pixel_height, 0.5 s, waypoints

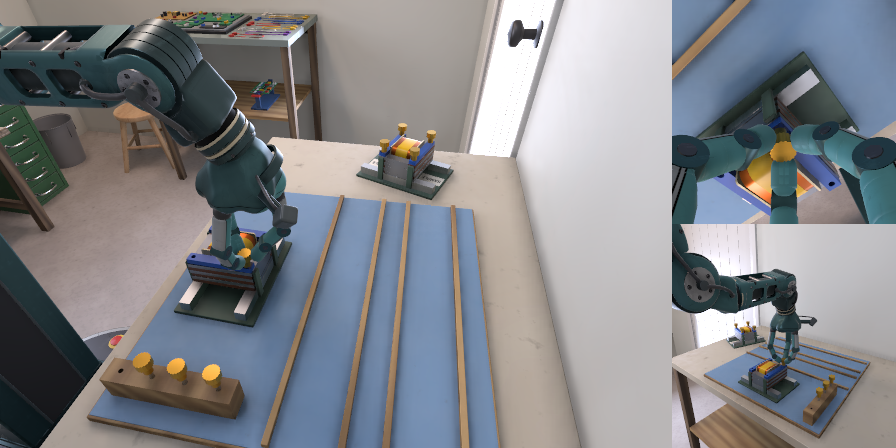R -131 353 371, -15 99 -2, -98 -15 -15, 14, tips 0 -15 152, 12 7 152, -14 8 152. Base. Camera 455, -2 64 77, 100 3 0

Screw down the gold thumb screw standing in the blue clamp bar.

R243250103500516499507t500496500i504502500m496502500 B500500500
